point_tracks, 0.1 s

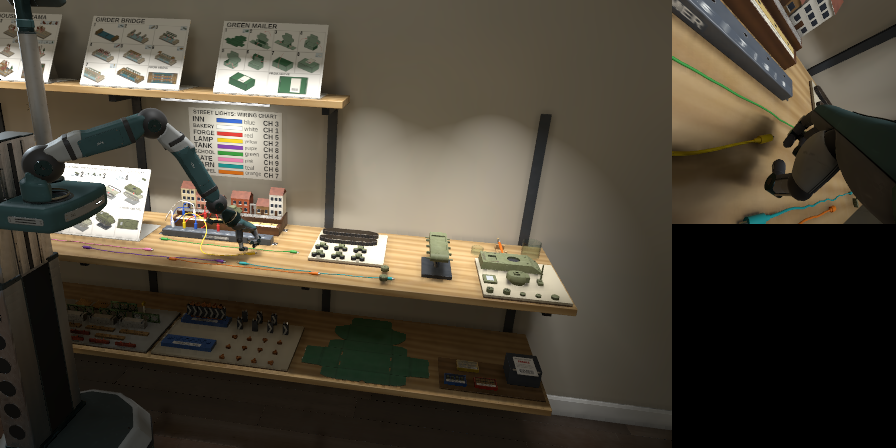R -326 101 1971, 20 97 15, 64 -25 72, 12, tips 18 28 106, 18 66 108, 7 43 74. Base. Camera 822, 4 -94 -35
0: (242.9, 219.0, 1.953)
1: (246.9, 250.4, 1.959)
2: (253.3, 248.0, 1.982)
3: (0.018, 0.028, 0.106)
4: (0.018, 0.066, 0.108)
5: (0.007, 0.043, 0.074)
base: (0.000, 0.000, 0.000)

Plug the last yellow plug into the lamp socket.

0: (242.6, 219.0, 1.955)
1: (247.0, 250.4, 1.960)
2: (253.3, 247.9, 1.984)
3: (0.018, 0.027, 0.107)
